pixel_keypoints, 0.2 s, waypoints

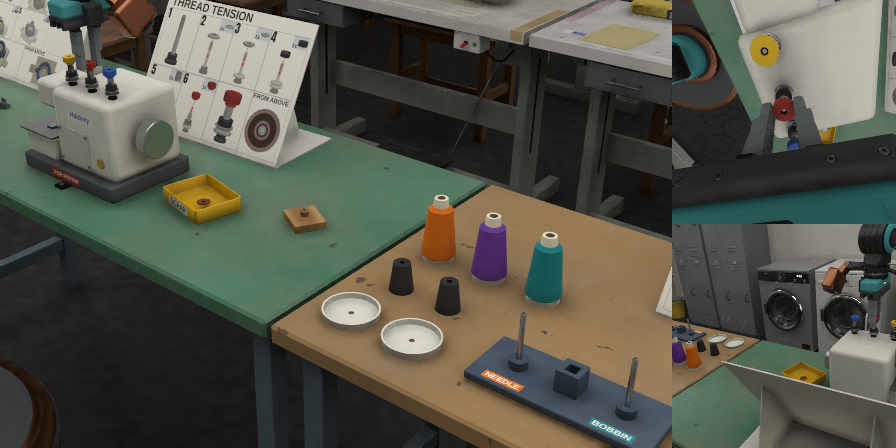R -461 -304 1764, 0 88 48, 67 -35 65, 23. Camera 819, 0 -88 -47

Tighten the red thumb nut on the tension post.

R245161500248256506259255494
